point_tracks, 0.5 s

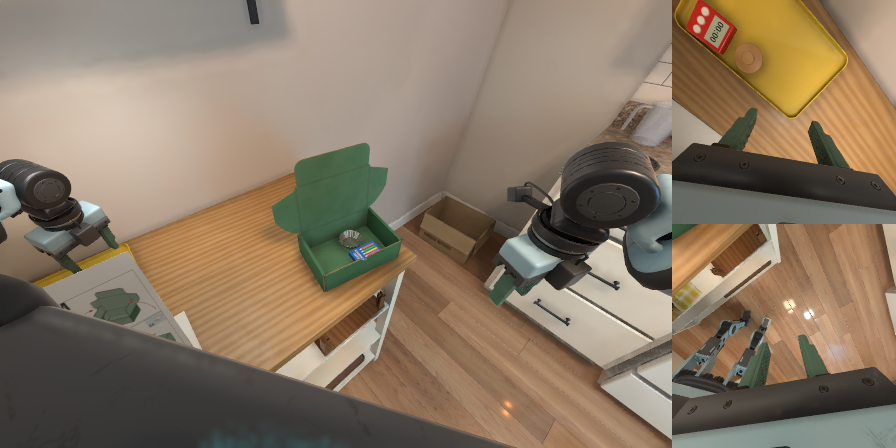R 279 108 418, 0 71 70, 94 -23 24, 40. L -543 75 590, -15 68 72, 31 -66 69, 72. Base. Head 15 44. Camera 593, 0 -72 -70
0: (553.4, 240.2, 0.334)
1: (494.4, 295.9, 0.411)
2: (523.6, 284.8, 0.425)
10: (63.0, 219.2, 0.505)
11: (112.9, 241.6, 0.622)
12: (74.4, 271.9, 0.559)
base: (0.000, 0.000, 0.000)
head: (0.262, 0.769)

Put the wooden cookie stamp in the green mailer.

10: (9.0, 255.1, 0.497)
11: (67.6, 271.2, 0.615)
12: (26.5, 306.4, 0.549)
